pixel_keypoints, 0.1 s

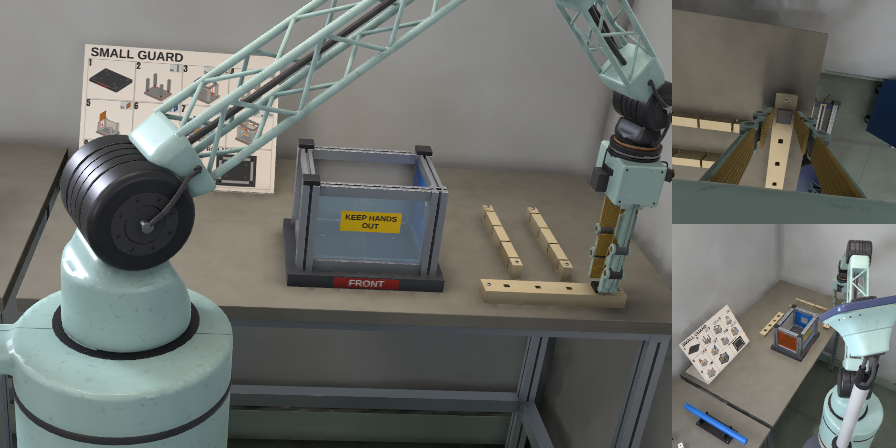R 498 91 1808, -9 90 44, 8 44 -89, 44. Base. Camera 888, 9 -89 -44

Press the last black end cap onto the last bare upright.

R778492502759565502770590502 B500500500
